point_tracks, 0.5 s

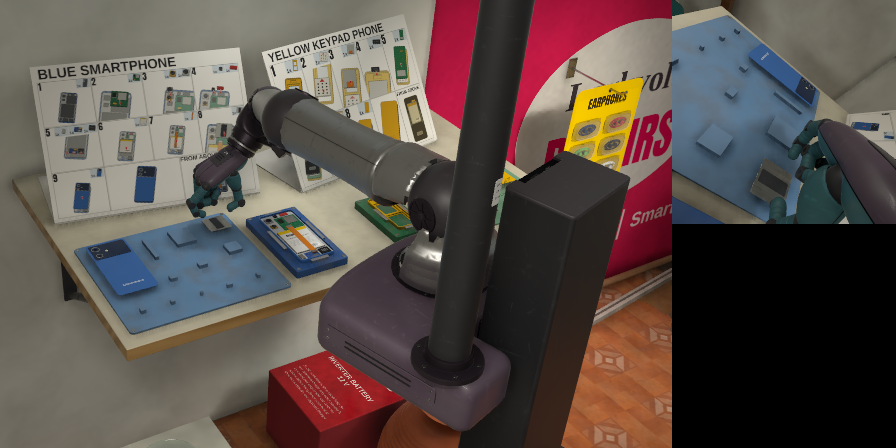R -232 -16 1917, -9 85 51, -84 21 -49, 28, tips 16 17 107, 16 77 108, 6 43 74, -10 40 66, -22 39 60. Base. Camera 1042, 7 -85 -53
0: (216.8, 159.8, 1.856)
1: (226.4, 212.1, 1.929)
2: (204.0, 217.2, 1.905)
3: (0.016, 0.017, 0.107)
4: (0.016, 0.077, 0.108)
5: (0.006, 0.043, 0.074)
6: (-0.010, 0.040, 0.066)
7: (-0.022, 0.039, 0.060)
base: (0.000, 0.000, 0.000)

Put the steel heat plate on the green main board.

0: (217.3, 164.3, 1.861)
1: (226.5, 216.0, 1.935)
2: (204.1, 221.0, 1.912)
5: (0.006, 0.043, 0.075)
7: (-0.021, 0.039, 0.060)
